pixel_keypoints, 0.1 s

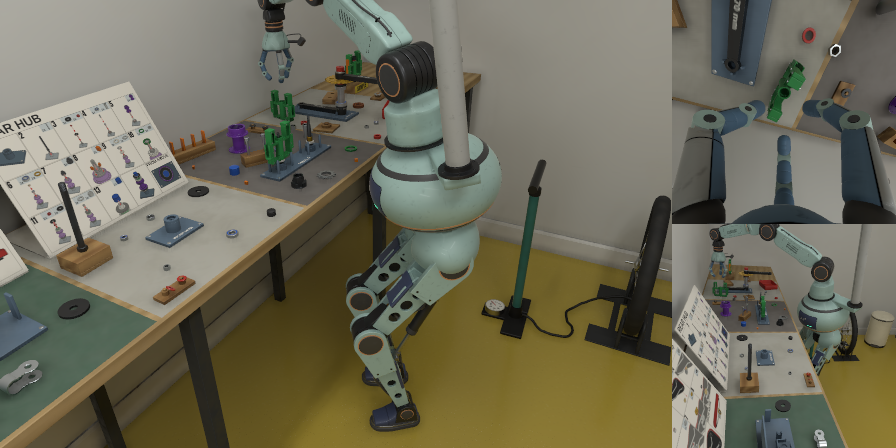R -195 -503 1835, 4 87 50, -67 39 -63, 50, tips 0 -33 146, 28 16 147, -29 17 146. Base. Camera 1428, -4 -86 -50

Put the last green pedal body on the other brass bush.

R439225501450276501435283501t500500500i500500500m500500500 B500500500
